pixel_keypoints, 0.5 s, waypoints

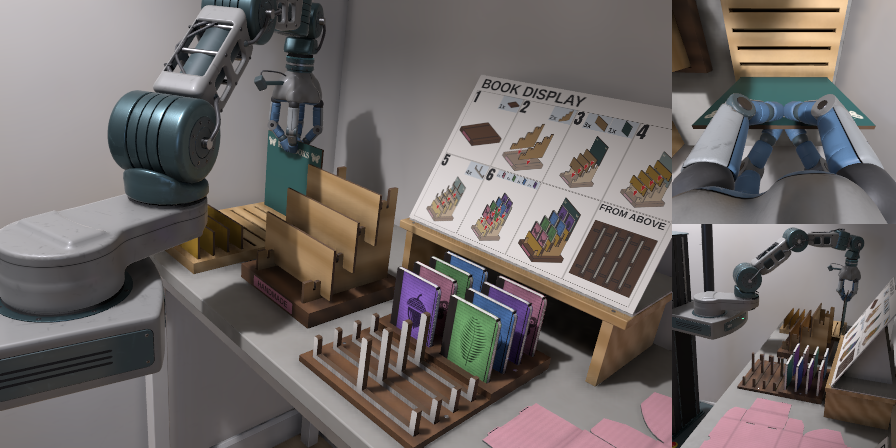R -92 -173 1257, -10 93 35, 8 -34 94, 6, tips 0 -12 156, 12 0 156, 0 12 156, -12 0 157. Base. Camera 492, 8 -93 -36

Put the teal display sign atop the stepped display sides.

R474258459470346464470344459t500521486i466500475m500468476r535500473 B500500500
